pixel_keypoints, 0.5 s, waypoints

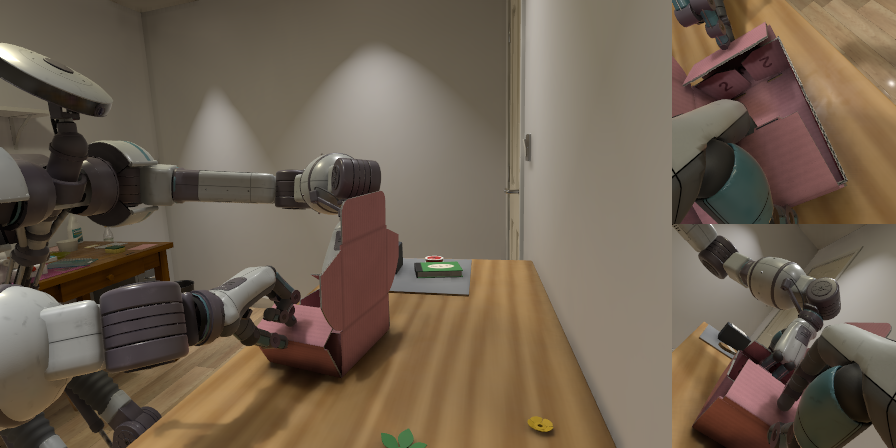R -82 164 660, 45 64 61, 33 -76 56, 6, tips 22 40 153, 24 77 155, 9 54 93. L 27 159 867, 20 83 52, 31 -55 77, 1, tips 16 -33 153, 29 -54 152, 7 -56 138. Base. Camera 351, -6 -99 -16

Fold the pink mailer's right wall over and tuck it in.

R420579555457651548462635543t500506499i500496499m500500497 L501546498514610498512617503t507468490i499516492m500505498 B500500500
